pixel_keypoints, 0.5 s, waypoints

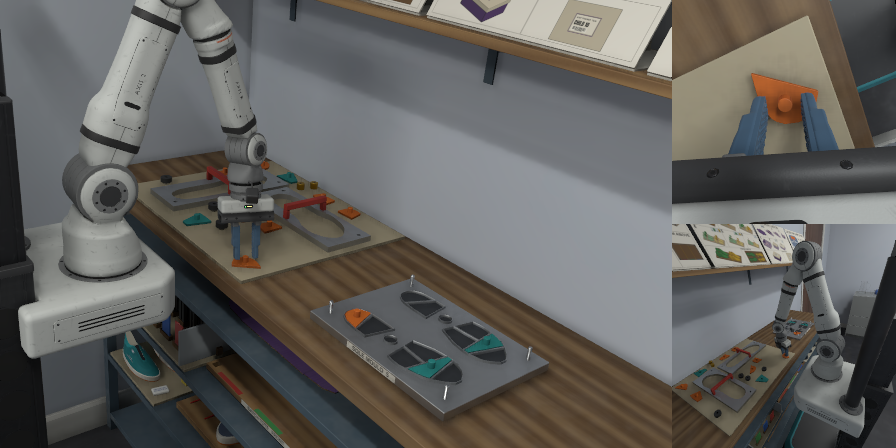R -192 61 1606, -3 97 25, -94 6 -34, 29. Base. Camera 763, 9 -91 -41

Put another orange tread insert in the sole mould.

R410463502414544499404545505 B500500500
